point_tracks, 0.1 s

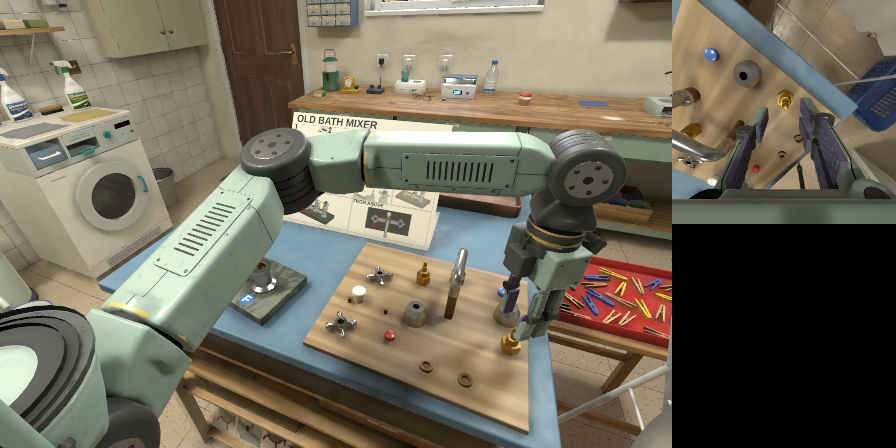R 282 140 506, 4 83 55, 22 54 -82, 40. Base. Camera 508, -4 -83 -56
0: (543.2, 253.2, 0.439)
1: (506.0, 299.9, 0.530)
2: (532.4, 329.6, 0.481)
base: (0.000, 0.000, 0.000)

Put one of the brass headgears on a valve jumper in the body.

0: (543.4, 260.5, 0.445)
1: (506.6, 305.4, 0.536)
2: (532.6, 335.4, 0.487)
